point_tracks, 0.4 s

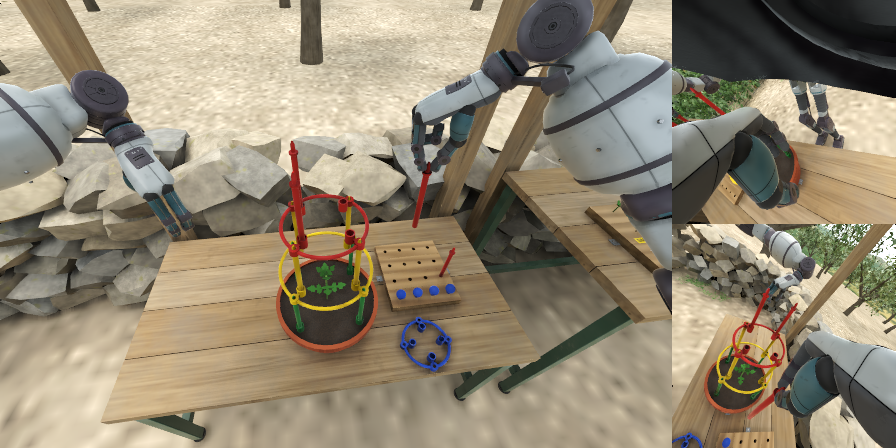R 186 -124 548, 0 70 72, -97 -18 17, 0, tips 22 45 153, 25 68 155, 9 56 78. L -368 -11 605, 1 71 70, -77 -44 46, 56, tips 22 -19 153, 33 -96 154, 9 -96 154. Head 3 46. Camera 909, 0 -70 -72
0: (444.7, 100.5, 0.462)
1: (432.7, 162.0, 0.546)
2: (422.5, 160.6, 0.550)
3: (0.022, 0.045, 0.153)
4: (0.025, 0.068, 0.155)
5: (0.009, 0.056, 0.078)
10: (142.2, 172.7, 0.521)
11: (161.4, 210.8, 0.623)
12: (178.4, 225.7, 0.588)
13: (0.022, -0.019, 0.153)
14: (0.033, -0.096, 0.154)
15: (0.009, -0.096, 0.154)
head: (0.051, 0.800)

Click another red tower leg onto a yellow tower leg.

0: (418.3, 60.1, 0.389)
1: (409.0, 138.4, 0.473)
2: (397.4, 137.0, 0.476)
3: (0.024, 0.054, 0.151)
4: (0.027, 0.060, 0.152)
10: (142.0, 172.7, 0.520)
11: (161.4, 210.8, 0.622)
12: (178.3, 225.7, 0.588)
13: (0.022, -0.020, 0.153)
14: (0.033, -0.096, 0.155)
